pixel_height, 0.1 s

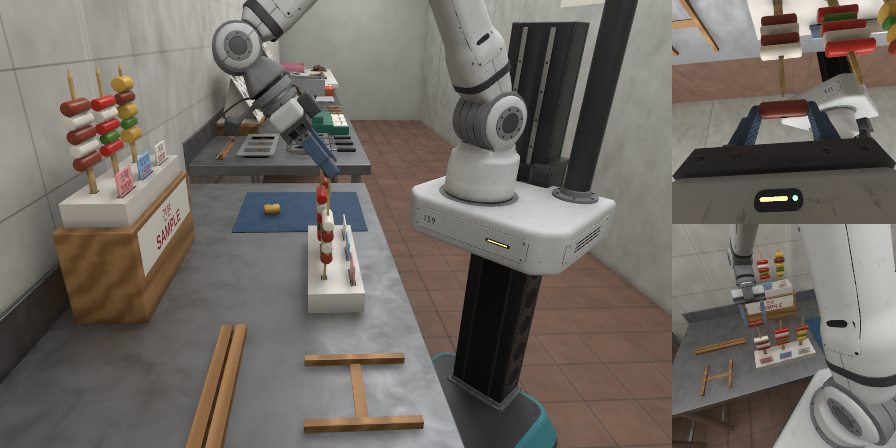R -9 196 712, 62 78 3, -6 0 100, 59. Base. Camera 451, 1 39 92, 100 -1 0

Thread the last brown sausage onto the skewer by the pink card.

R328169244500500500494 B500500500
